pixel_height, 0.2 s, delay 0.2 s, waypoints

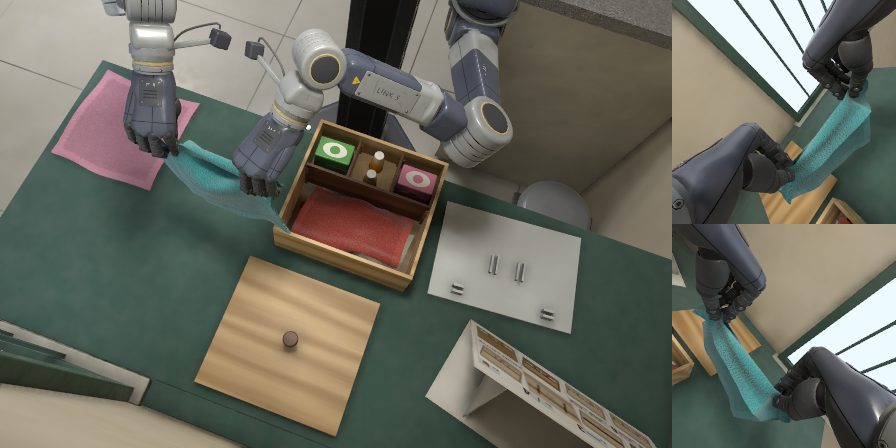R -225 809 443, -4 99 -10, -3 -10 -99, 1, tips 14 35 126, 20 51 126, 4 50 127, -13 47 122, -27 49 109. L -78 807 386, -4 99 -10, 66 10 74, 0, tips 14 -37 126, 20 -53 126, 4 -52 126, -13 -47 122, -27 -49 110. Base. Camera 1130, 6 93 36, 100 -7 0

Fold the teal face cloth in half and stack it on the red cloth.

R138145319501496499499t503524491i500490495m501492496r500501500l500500500 L223178323501496500499t503476491i500514495m501507496r500500500l500500500 B500500500
